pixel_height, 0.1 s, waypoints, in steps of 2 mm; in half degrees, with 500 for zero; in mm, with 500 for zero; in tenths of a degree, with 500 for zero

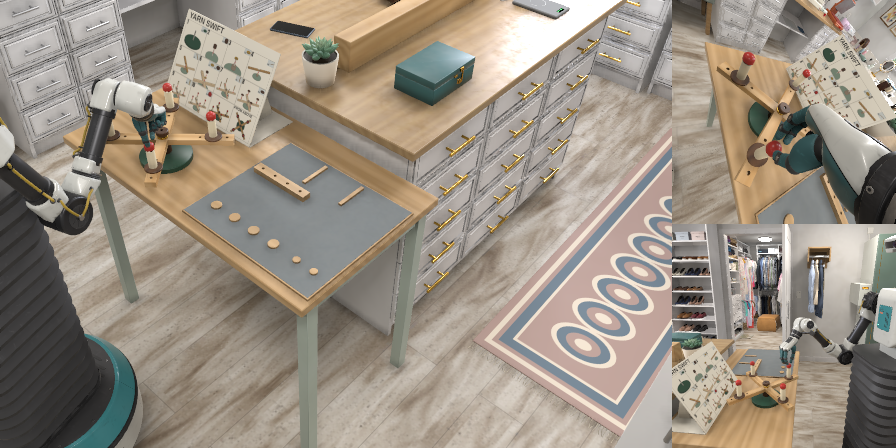R -485 1110 1502, 0 100 0, -6 0 100, 16, tips 15 31 124, 24 63 125, 6 63 125, -10 40 66, -21 39 59. Base. Camera 2088, 1 69 73, 100 -2 0

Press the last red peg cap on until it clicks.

R147139487500501499493t500504500i500496500m500496500r500500500l500500500 B500500499
